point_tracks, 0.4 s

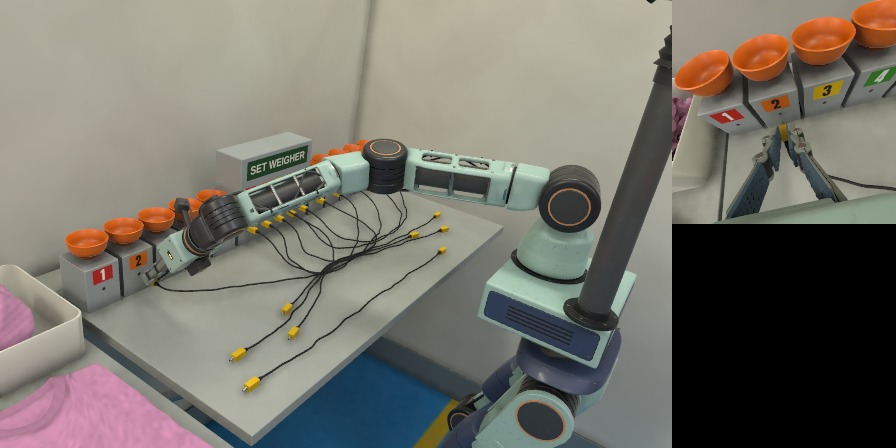R -377 106 1166, -65 41 64, 57 -29 77, 13. Camera 1518, 11 -90 -42
0: (181.0, 252.0, 1.089)
1: (147.5, 276.7, 1.153)
2: (160.4, 271.0, 1.178)

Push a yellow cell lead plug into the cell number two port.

0: (177.6, 250.4, 1.092)
1: (147.1, 273.8, 1.162)
2: (155.0, 270.4, 1.177)
